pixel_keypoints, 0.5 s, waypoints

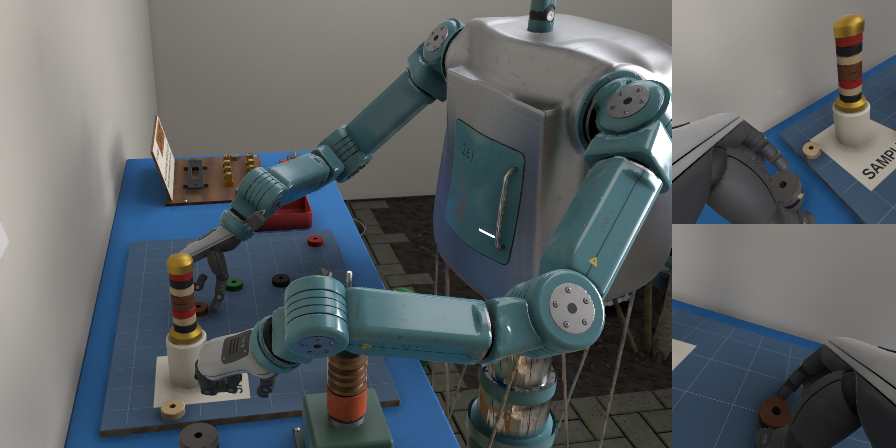R -236 138 1274, -2 100 1, -100 -2 2, 22, tips 15 21 124, 15 72 125, 6 44 74. L -126 209 941, 0 64 77, 100 2 -1, 31, tips 15 -15 124, 15 -78 125, 6 -43 74. Base. Camera 696, 1 -91 -42

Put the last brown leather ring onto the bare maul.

R369505487376610487363610486t500505499i500494499m500500500 L390670500423744500379743500t500500500i500500500m500500500
